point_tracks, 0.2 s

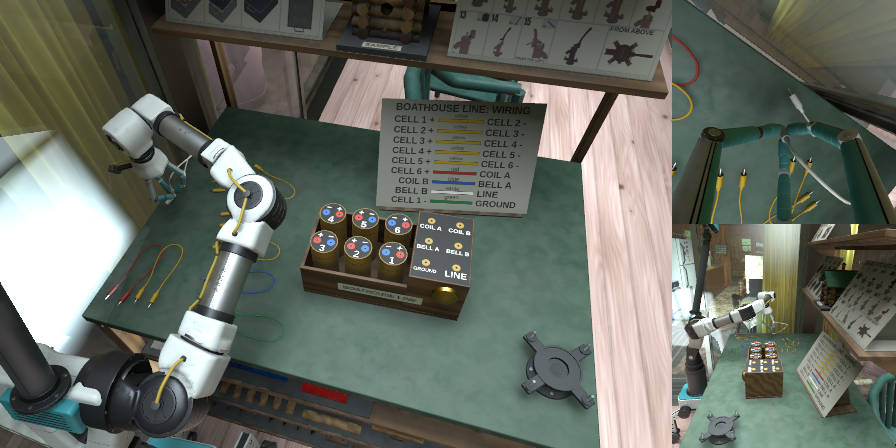R -458 -89 1251, 0 38 92, 22 -90 37, 8, tips 0 -11 199, 9 5 199, -9 6 199. Base. Camera 992, -3 -62 -78
0: (154.7, 169.9, 1.140)
1: (168.7, 195.6, 1.245)
2: (172.4, 186.7, 1.256)
3: (0.000, -0.011, 0.199)
4: (0.009, 0.005, 0.199)
5: (-0.009, 0.006, 0.199)
base: (0.000, 0.000, 0.000)

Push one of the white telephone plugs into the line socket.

0: (155.5, 167.7, 1.135)
1: (168.3, 192.7, 1.242)
2: (171.0, 186.5, 1.249)
3: (0.000, -0.010, 0.198)
4: (-0.002, 0.003, 0.195)
5: (0.003, 0.003, 0.195)
